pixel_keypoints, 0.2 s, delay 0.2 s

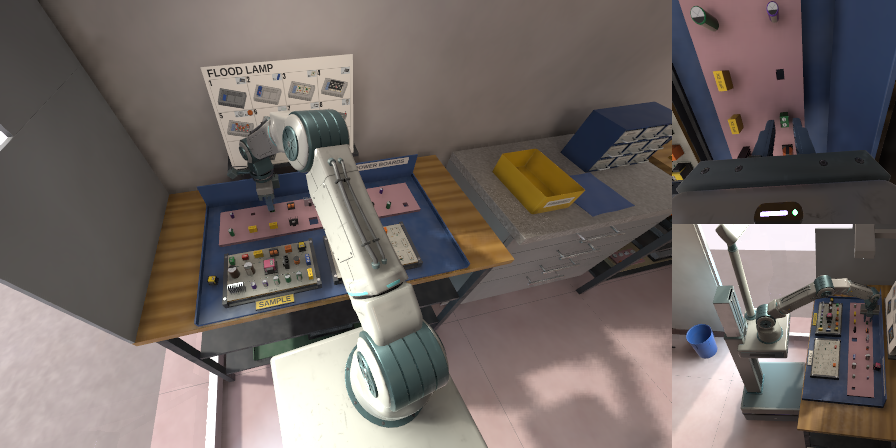R -227 -71 922, 0 64 77, -22 -75 62, 25. Base. Head -18 51. Camera 1530, 0 -63 -78

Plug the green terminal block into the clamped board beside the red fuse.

R429433516435479515435465514 E501500
